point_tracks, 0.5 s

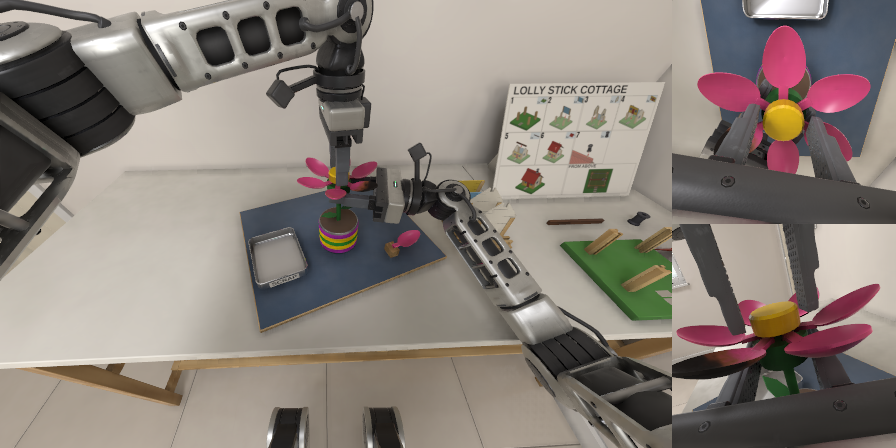R 2 -68 434, -99 -12 7, 13 -71 70, 44. L 5 -98 404, 0 71 71, -19 -70 69, 47. Base. Head 0 45. Camera 421, 0 -70 -71
0: (398.6, 194.5, 0.426)
1: (333.9, 198.3, 0.412)
2: (338.0, 178.5, 0.456)
10: (338.0, 95.0, 0.319)
11: (334.2, 159.6, 0.427)
12: (341.5, 179.3, 0.381)
base: (0.000, 0.000, 0.000)
head: (-0.004, 0.789)

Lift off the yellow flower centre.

0: (398.8, 194.6, 0.426)
1: (334.4, 196.6, 0.415)
2: (337.9, 179.9, 0.453)
10: (337.9, 95.3, 0.319)
11: (351.0, 162.6, 0.420)
12: (323.1, 176.0, 0.389)
